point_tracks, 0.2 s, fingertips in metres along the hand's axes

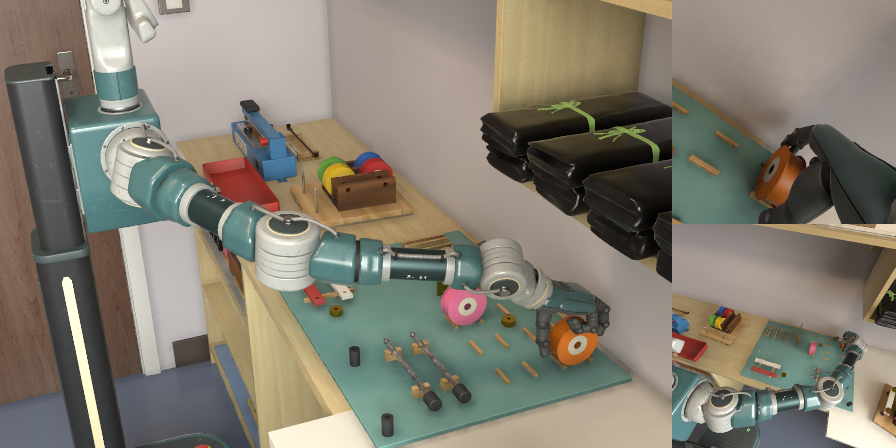R 384 186 1397, 24 84 48, 91 -37 19, 82, tips 15 -2 124, 24 95 125, 6 95 125, -10 40 66, -21 40 59. Base. Camera 833, -4 -90 -43
0: (561.0, 277.2, 1.340)
1: (542.6, 349.2, 1.388)
2: (596.2, 324.5, 1.407)
3 thumb: (0.015, -0.002, 0.124)
4 index: (0.024, 0.095, 0.125)
5 middle: (0.006, 0.095, 0.125)
6 ring: (-0.010, 0.040, 0.066)
7 little: (-0.021, 0.040, 0.059)
base: (0.000, 0.000, 0.000)

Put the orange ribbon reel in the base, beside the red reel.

0: (561.2, 276.8, 1.340)
1: (542.5, 348.8, 1.387)
2: (595.9, 324.2, 1.407)
3 thumb: (0.015, -0.001, 0.125)
7 little: (-0.021, 0.040, 0.058)
